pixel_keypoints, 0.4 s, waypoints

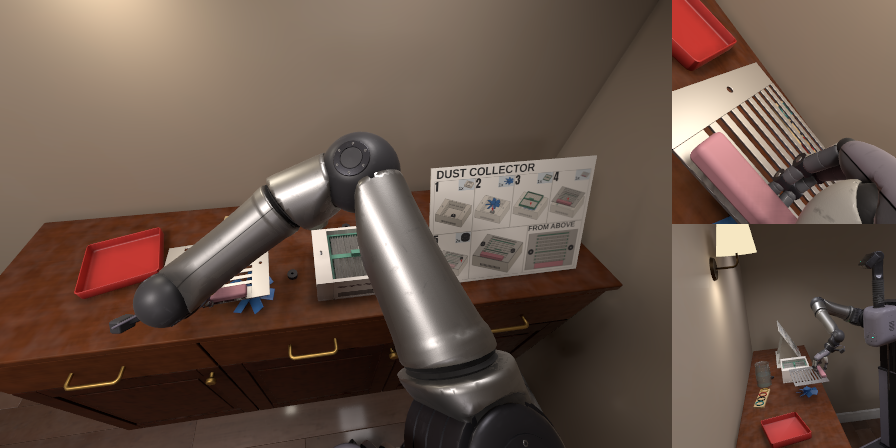R -250 141 551, -1 65 76, -18 -75 64, 19, tips 13 22 104, 20 54 106, 6 54 105, -9 36 47. Base. Head -33 46. Camera 1486, 0 -70 -72

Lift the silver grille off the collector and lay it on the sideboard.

R276582463312637478314619461t503525490i498486495m499488495r500500501 B500500500
